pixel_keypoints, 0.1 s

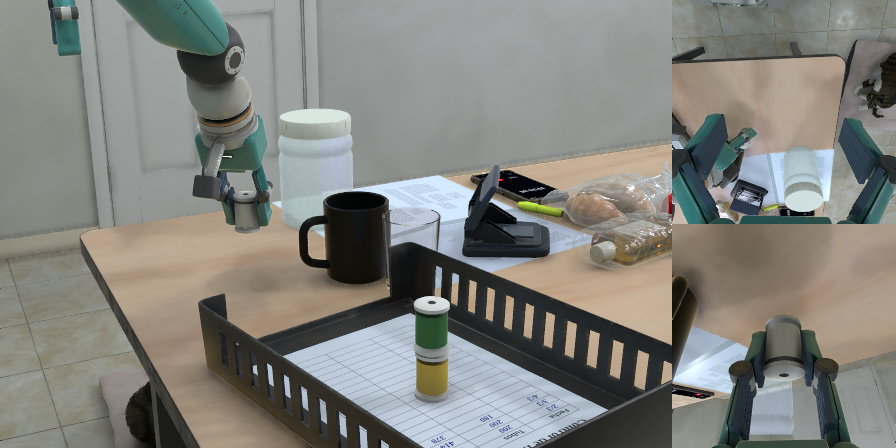R -110 -17 1172, 11 72 68, -98 -4 19, 29. L -322 -209 1129, 2 95 32, -33 -29 90, 96. Camera 433, -2 -95 -32

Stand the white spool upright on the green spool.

R409334457434454463418453458 L221111500229230500236249500
